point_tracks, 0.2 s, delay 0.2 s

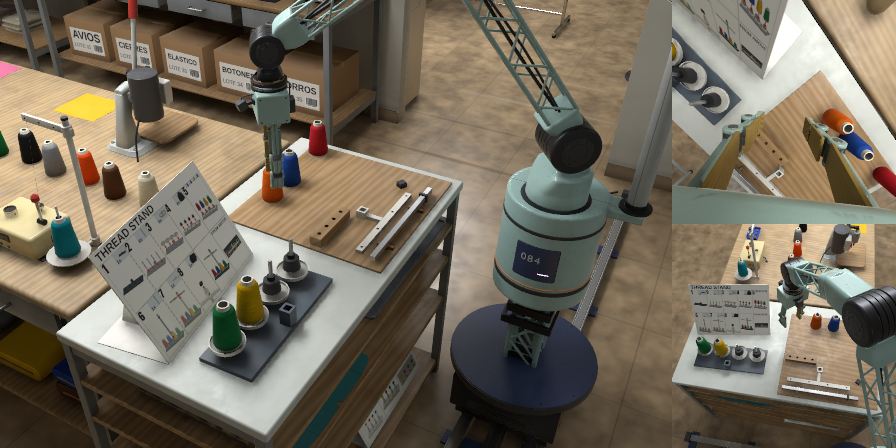R -163 -140 1831, 0 82 57, -23 -55 80, 78. Camera 1155, 0 -81 -58
0: (270.8, 129.2, 1.763)
1: (276.2, 179.5, 1.792)
2: (270.3, 161.2, 1.870)

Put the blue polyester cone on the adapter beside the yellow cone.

0: (276.9, 111.5, 1.846)
1: (280.5, 159.8, 1.876)
2: (277.8, 142.2, 1.955)
